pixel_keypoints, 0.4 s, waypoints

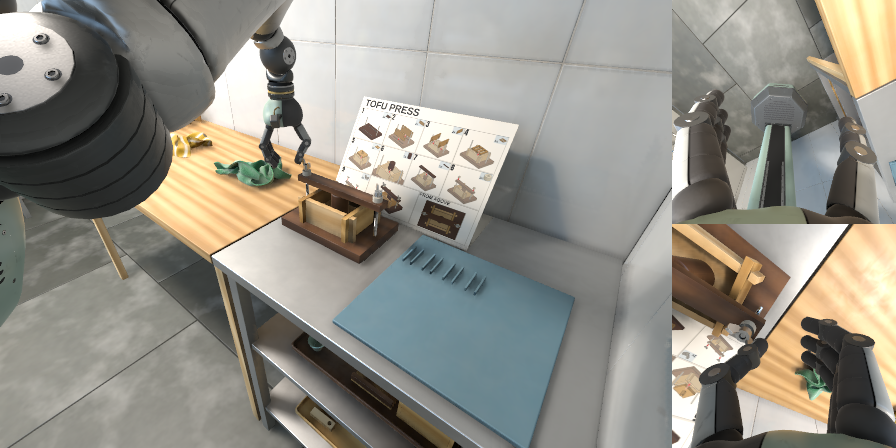R -124 -167 830, 0 83 55, -100 0 -1, 38, tips 0 -28 145, 23 28 147, 0 27 147, -23 28 147. L -500 -79 648, -1 83 55, 97 -12 19, 126, tips 0 76 145, 23 -74 147, 0 -74 147, -23 -74 147. Base. Camera 483, 0 -83 -55

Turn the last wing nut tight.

R459327507473399510450400504t500501500i500500500m500500500r500500500 L219348499 B500500500
